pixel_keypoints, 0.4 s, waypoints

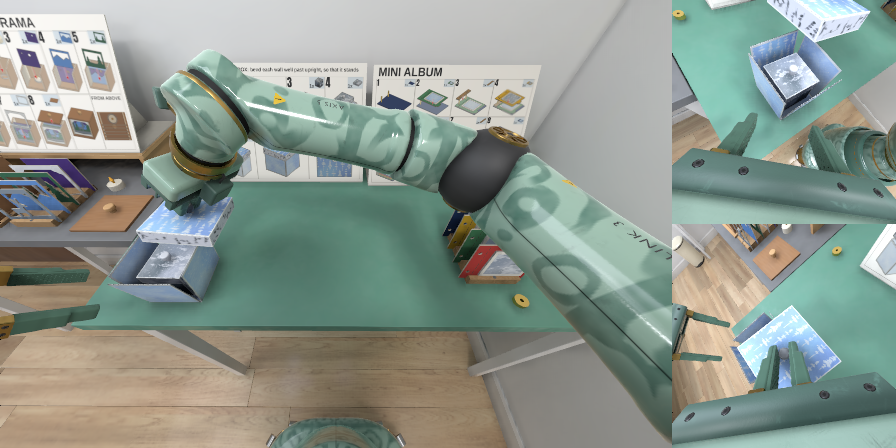R -245 -33 368, -61 41 68, 43 -55 71, 15. L -387 105 340, 47 15 87, 71 53 -47, 72. Base. Head 0 49. Camera 1263, 0 -66 -75

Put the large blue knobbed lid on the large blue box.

R353413512327480500339473476 L117621526261631520250571516 B500500500 E499500
